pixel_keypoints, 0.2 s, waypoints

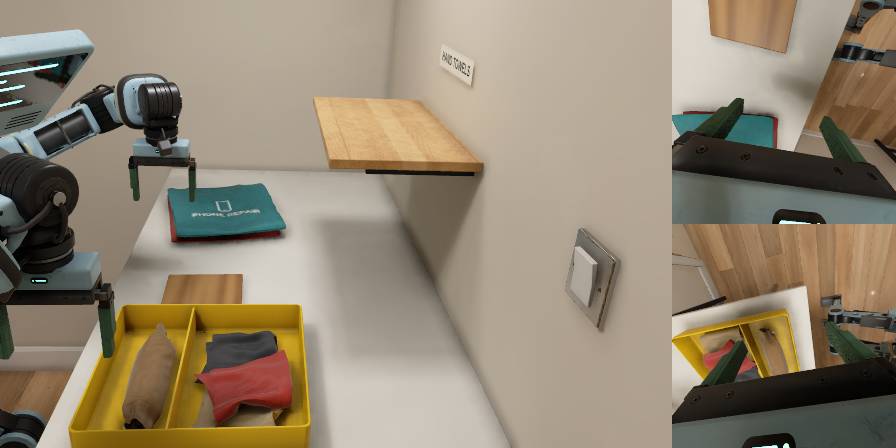R -344 151 754, -6 91 41, -99 -1 -12, 110. L -374 -63 1328, -7 91 41, -99 -2 -12, 107. Base. Camera 661, 5 -92 -40

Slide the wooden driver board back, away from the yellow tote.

R210552500 L320360516292437515353439515
